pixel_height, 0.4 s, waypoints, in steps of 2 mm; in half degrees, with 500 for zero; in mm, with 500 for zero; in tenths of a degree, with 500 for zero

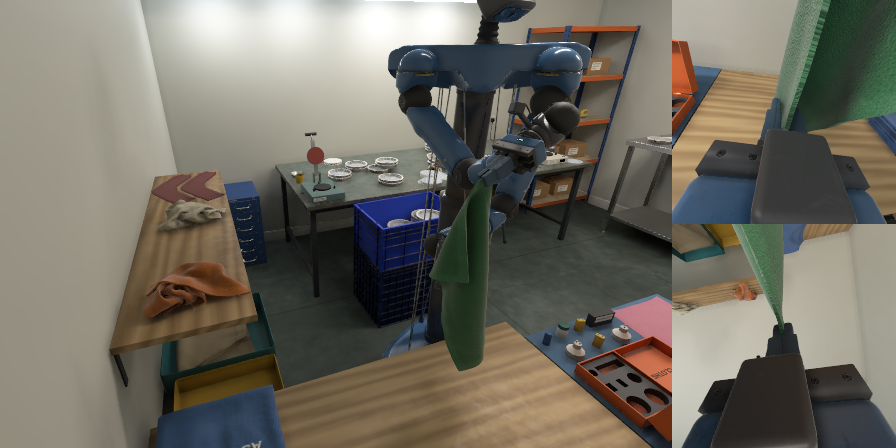R 318 261 753, -80 47 -38, 41 -3 -91, 3. L 347 604 797, 19 15 -97, -98 0 -19, 12. Base. Camera 1676, -1 44 90, 100 2 0

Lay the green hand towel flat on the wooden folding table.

R485177708500500500497 L467303520507506502500 B500500500
